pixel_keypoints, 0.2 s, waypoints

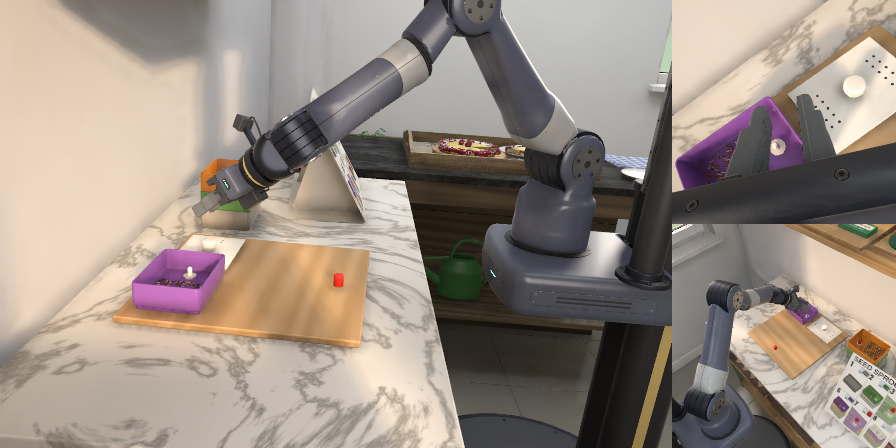R -221 -29 1035, -73 44 53, 46 -26 85, 24. Base. Camera 466, 7 -94 -33

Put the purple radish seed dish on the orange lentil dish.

R421446476361503462374491466 B500500500
